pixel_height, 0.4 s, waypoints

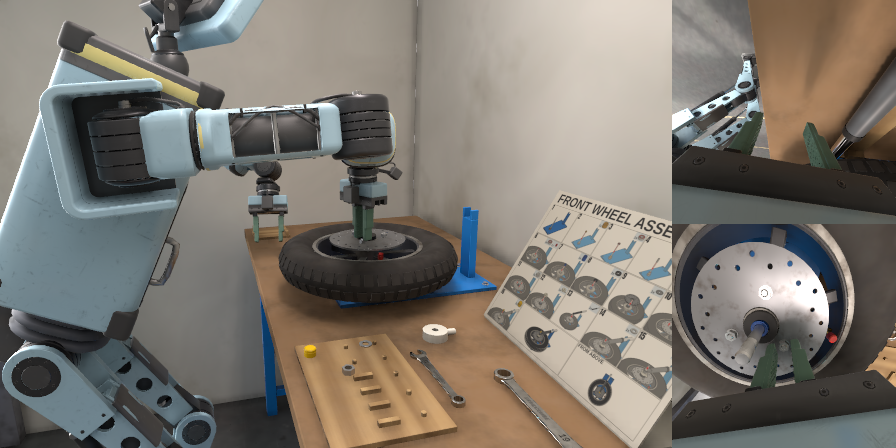R 56 294 1072, 0 100 0, 62 0 -79, 20. L -200 379 1348, 2 91 -40, 100 1 7, 57. Base. Camera 449, 0 25 97, 100 2 0

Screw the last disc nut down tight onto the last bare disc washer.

R362235149500432500500 L268237070 B500500500
